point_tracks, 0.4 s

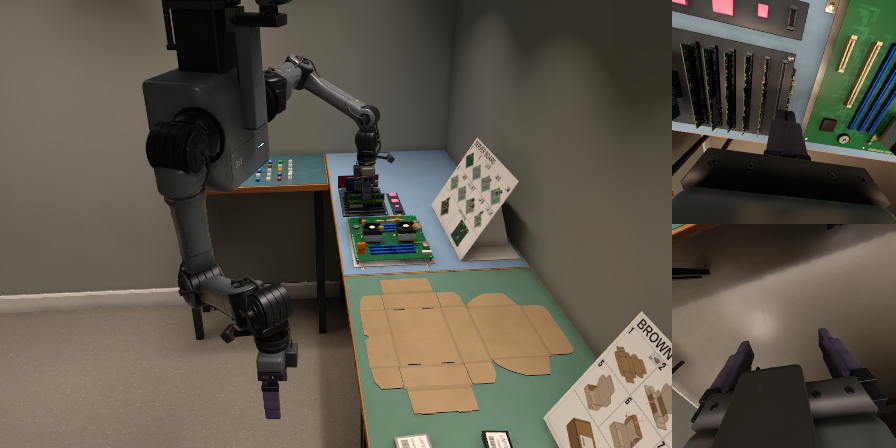R -118 336 1119, 1 90 44, -4 44 -90, 94. L 110 -103 2034, 2 90 45, 7 44 -89, 2. Base. Camera 897, -1 -90 -45
0: (271.8, 343.8, 1.066)
1: (279.4, 372.7, 1.170)
2: (271.6, 413.6, 1.068)
10: (365.7, 163.1, 1.981)
11: (365.8, 195.6, 2.025)
12: (365.1, 193.2, 2.044)
base: (0.000, 0.000, 0.000)

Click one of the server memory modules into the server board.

0: (271.8, 343.9, 1.066)
1: (279.4, 372.8, 1.170)
2: (271.6, 413.7, 1.068)
10: (372.8, 165.0, 1.896)
11: (372.6, 198.8, 1.940)
12: (371.9, 196.5, 1.958)
